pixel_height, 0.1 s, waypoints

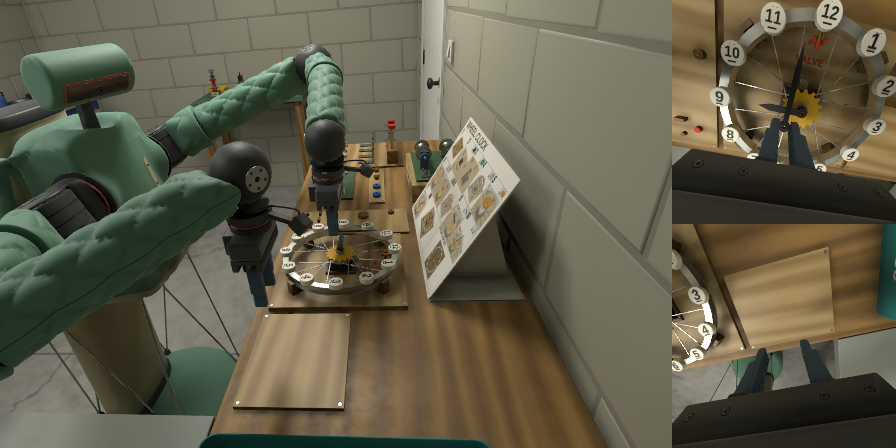R -154 416 553, 0 100 0, -8 0 -100, 45. L -45 465 831, 0 100 1, -11 1 -99, 14. Base. Camera 559, -4 48 88, 100 8 0

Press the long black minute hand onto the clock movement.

R264287144500500500500 L337235087499500499487 B500500500
